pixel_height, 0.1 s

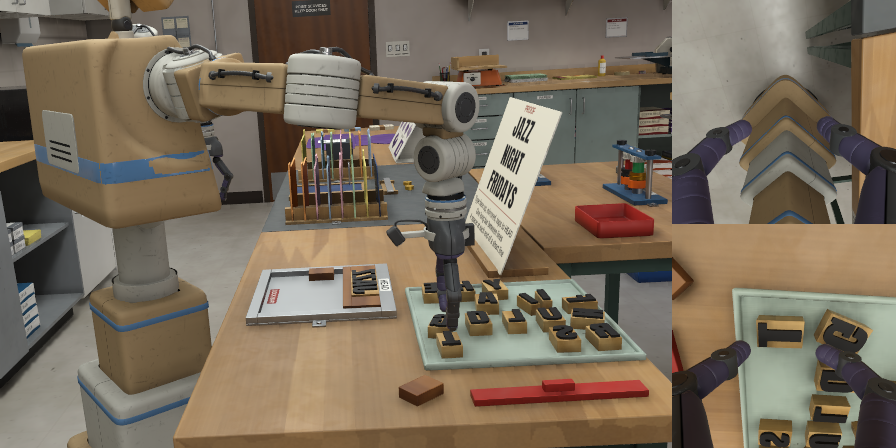R 146 399 1001, 0 100 0, -1 0 100, 56, tips 0 -37 146, 0 35 146. L -340 350 1742, 0 100 1, 99 0 -14, 56, tips 0 37 146, 0 -36 147. Base. Camera 467, -1 25 97, 100 6 0

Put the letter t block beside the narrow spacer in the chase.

R445315061500500500501t500500500i500500500 L208194117500500500501t500500500i500500500 B500500500
